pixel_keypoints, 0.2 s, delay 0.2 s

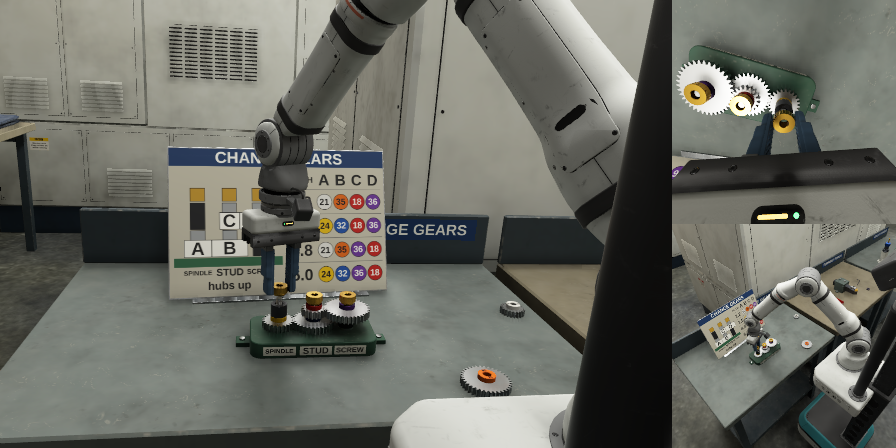R -89 96 887, -6 96 27, -87 8 -48, 26. Base. Camera 1306, 6 -96 -28

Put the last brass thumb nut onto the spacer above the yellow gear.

R445489503453596500432601506 B500500500
